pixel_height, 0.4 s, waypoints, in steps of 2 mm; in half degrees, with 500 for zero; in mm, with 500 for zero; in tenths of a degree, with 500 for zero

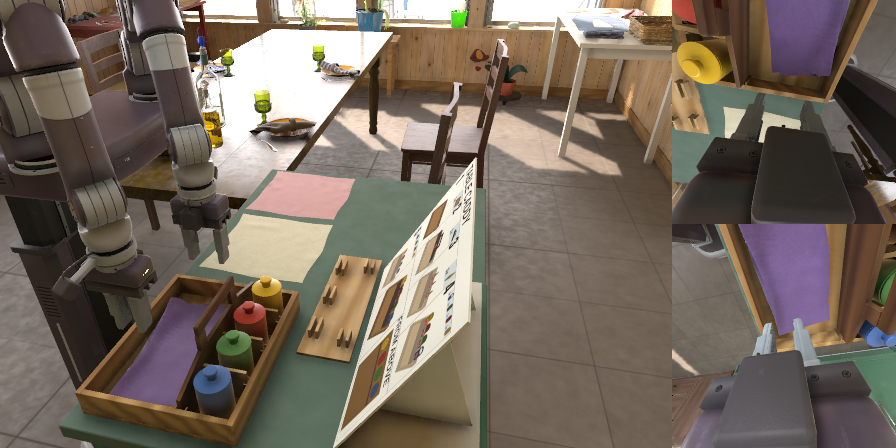R -345 564 635, 0 100 1, 97 0 -25, 28. L -259 555 814, 0 100 -1, -97 0 25, 52. Base. Camera 1538, -1 52 85, 100 2 0

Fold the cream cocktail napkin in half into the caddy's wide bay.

R164289489500501500508 L229232491501501500500 B500500500
